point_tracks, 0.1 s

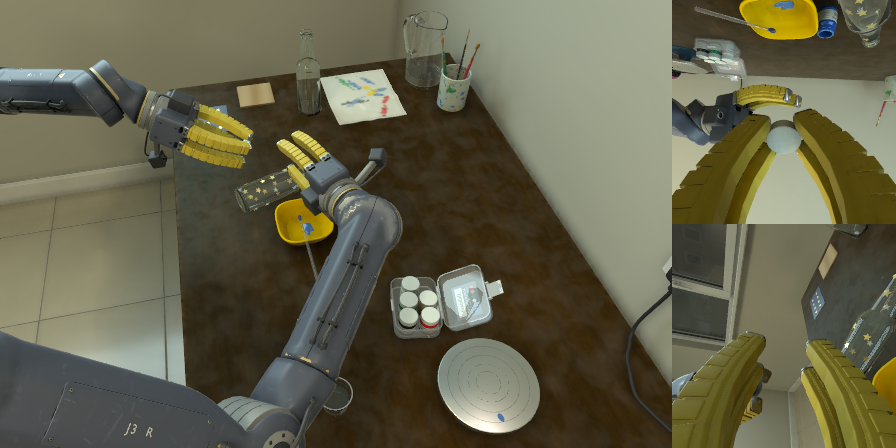R -73 -124 972, -53 -54 66, 23 66 72, 36. L -155 -129 955, 89 33 30, -3 -62 79, 19. Camera 832, 0 -65 -76
0: (329.0, 186.3, 0.893)
1: (288.8, 140.5, 0.952)
2: (297.8, 164.2, 0.992)
10: (177.1, 121.3, 0.920)
11: (246.2, 142.7, 0.971)
12: (243.9, 154.2, 0.940)

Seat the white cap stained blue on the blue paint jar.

0: (329.1, 177.4, 0.892)
1: (288.5, 145.0, 0.969)
2: (304.7, 166.3, 1.002)
10: (173.2, 118.7, 0.902)
11: (235.3, 146.9, 0.978)
12: (238.0, 155.5, 0.950)
